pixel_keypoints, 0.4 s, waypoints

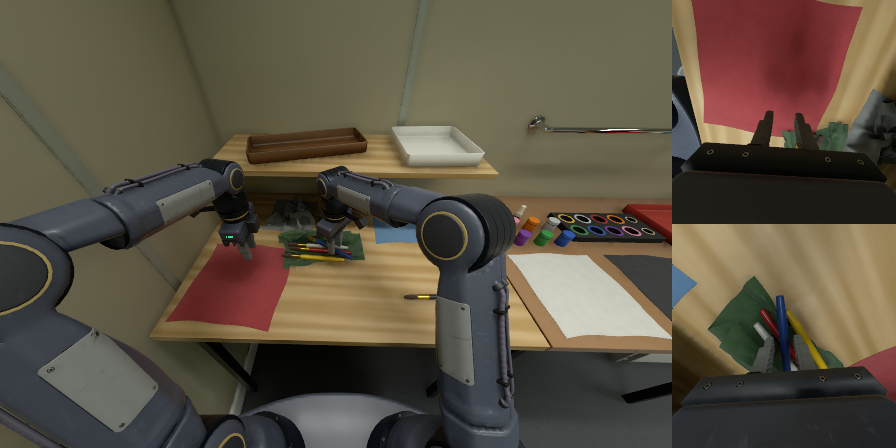R -3 67 684, 0 74 67, -56 55 -62, 28. L -234 69 606, 0 74 67, 0 -67 74, 30. Base. Head 0 42. Camera 550, 0 -74 -67

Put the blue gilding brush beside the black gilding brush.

R498490512 L400486501416527500410547500 B500500500 E500500
